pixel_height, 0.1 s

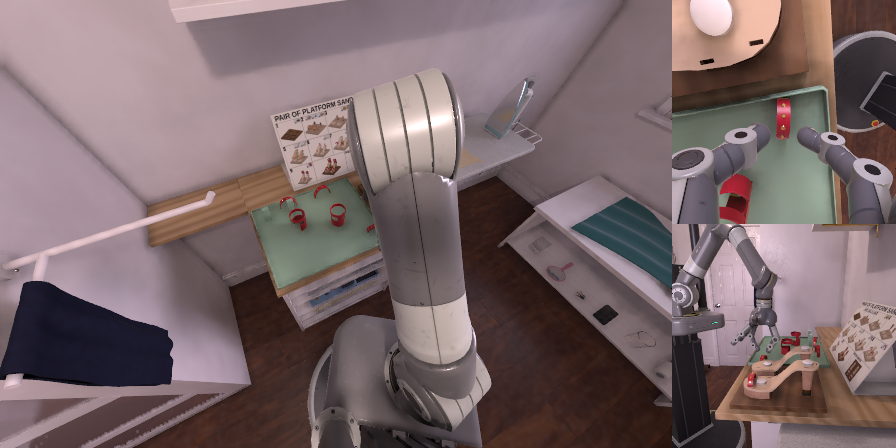R 149 679 495, 1 100 -5, 22 -5 -97, 26, tips 0 -26 176, 30 124 157, 0 23 178, -30 125 157. Camera 756, 0 82 57, 100 0 0

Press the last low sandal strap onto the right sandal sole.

R376219075499501500501t500500500i500500500m500500500r500499501
